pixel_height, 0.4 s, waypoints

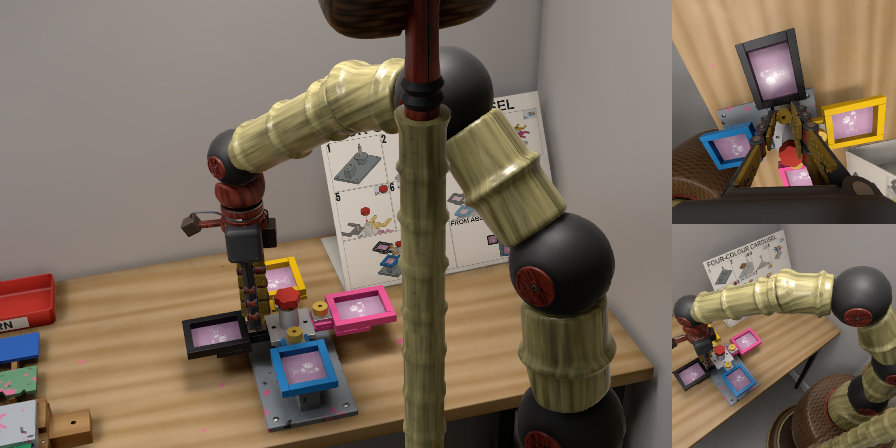R -177 952 1232, 0 100 -1, -3 1 100, 24. Camera 1059, -3 54 84, 100 5 0

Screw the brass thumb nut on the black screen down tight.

R254310107500486500515
